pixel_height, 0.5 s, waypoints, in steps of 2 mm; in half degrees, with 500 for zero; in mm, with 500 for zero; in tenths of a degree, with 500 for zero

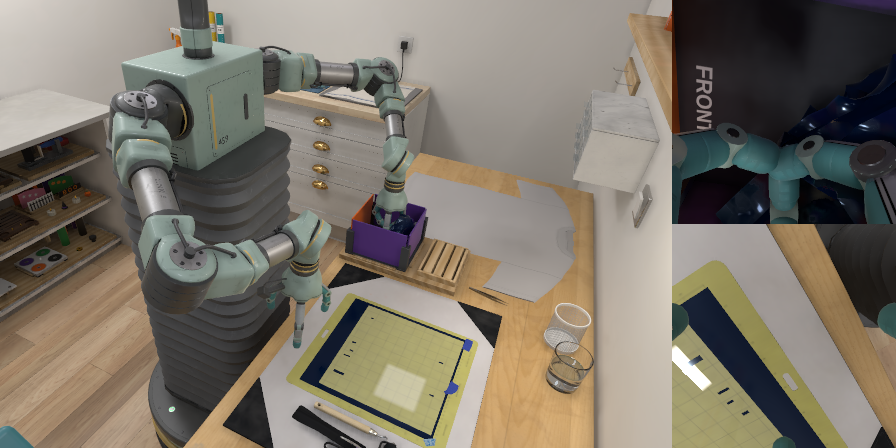R -47 744 730, -8 100 4, -5 -4 100, 125, tips 0 -71 147, 61 35 147, -61 35 146. L 202 789 1158, 0 100 0, 97 0 24, 0, tips 0 -2 132, 11 -6 130, -9 -5 133. Base. Camera 1616, 3 56 83, 100 -5 0

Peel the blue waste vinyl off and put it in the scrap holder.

R297316436500500500501t500500500i500500500m500500500 L387229414500500500541t500531501i514491503m485491500 B500500500
